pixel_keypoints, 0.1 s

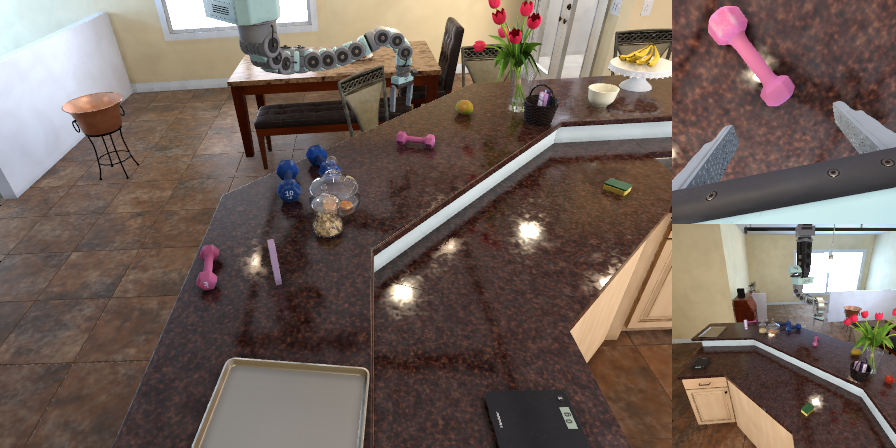R 309 -564 2163, 2 84 53, -71 39 -59, 110. Base. Camera 1008, -6 -81 -58

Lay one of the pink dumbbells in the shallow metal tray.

R567287505572320505557329503 B500500500
